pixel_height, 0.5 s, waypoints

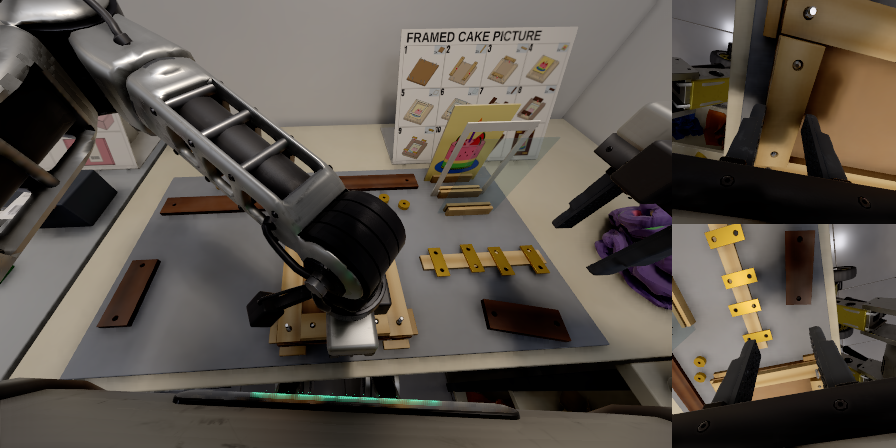R 270 203 131, 0 100 1, 5 1 -100, 48. L 15 348 85, 2 100 -1, -5 1 100, 36. Base. Head 2 53. Camera 406, 0 80 60, 100 0 0

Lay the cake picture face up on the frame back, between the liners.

R587239203 L393209098505499436498 B500500500 E500499
